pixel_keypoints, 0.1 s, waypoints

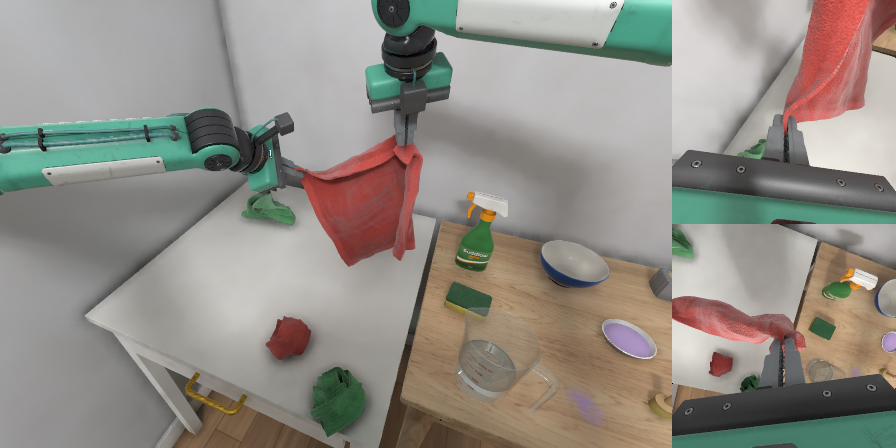R 114 -147 528, 14 55 82, 98 -17 -5, 3. L -83 -106 655, 49 9 87, 17 96 -20, 3. Base. Head 12 38. Camera 1394, 0 -78 -62

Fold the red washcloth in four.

R563294509552395505569389507 L403376480446421479448410479 B500500500 E500501
